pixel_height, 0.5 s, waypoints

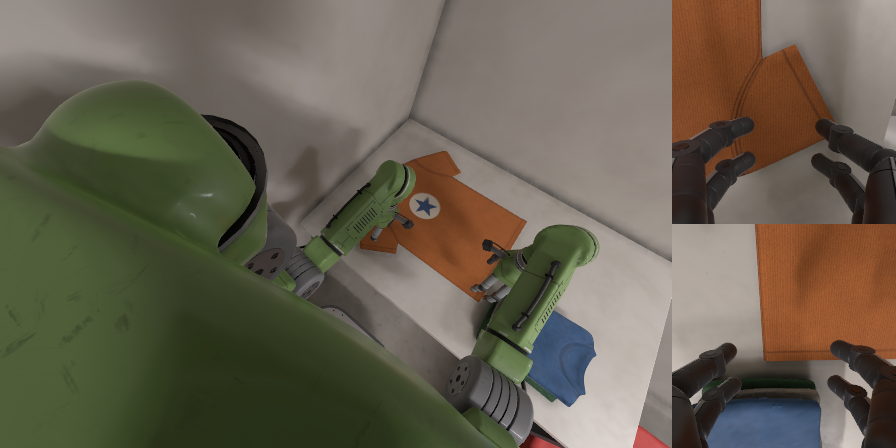R 423 676 166, 0 100 1, 65 -1 76, 84, tips 18 -50 147, 18 50 147, -18 50 147, -18 -50 147. L 133 712 339, 0 100 0, -65 0 -76, 54, tips 18 36 147, 18 -35 146, -18 -35 146, -18 35 146. Base. Head 41 64. Camera 773, 0 90 44, 100 0 0

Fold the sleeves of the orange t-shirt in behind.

R483286096500498500501t500500500i500500500m500500500r500500500 L371233061500498500501t500500500i500500500m500500500r500500500 B528500499
